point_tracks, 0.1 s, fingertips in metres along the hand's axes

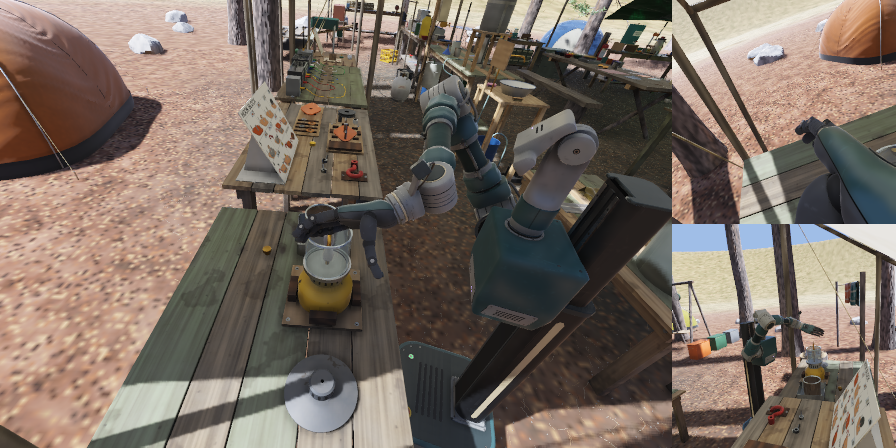R -5 61 518, -45 87 -20, -86 -37 35, 96, tips 15 -34 109, 21 129 107, 4 128 111, -13 128 107, -30 122 87. Camera 1441, 8 -78 -62
0: (362.4, 199.2, 0.542)
1: (362.1, 272.8, 0.498)
2: (304.4, 245.1, 0.538)
3 thumb: (0.015, -0.034, 0.109)
4 index: (0.021, 0.129, 0.107)
5 middle: (0.004, 0.128, 0.111)
6 ring: (-0.013, 0.128, 0.107)
7 little: (-0.030, 0.122, 0.087)

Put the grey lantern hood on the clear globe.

0: (361.1, 220.8, 0.513)
1: (364.0, 301.1, 0.470)
2: (301.1, 271.5, 0.505)
3 thumb: (0.016, -0.034, 0.109)
4 index: (0.021, 0.127, 0.109)
5 middle: (0.004, 0.127, 0.111)
7 little: (-0.030, 0.123, 0.087)
